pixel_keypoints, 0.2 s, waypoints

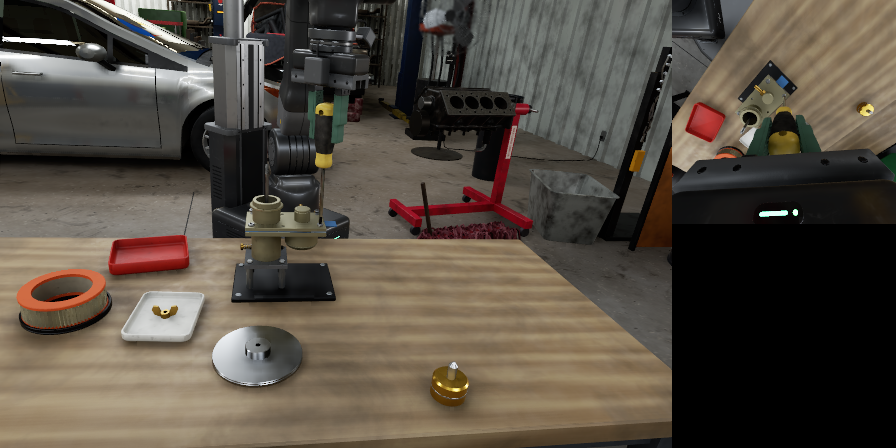R -15 -145 732, -6 92 39, 84 26 -48, 32. Base. Camera 439, 7 -92 -39

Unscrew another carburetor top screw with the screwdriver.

R494245502476363486502366517 B500500500
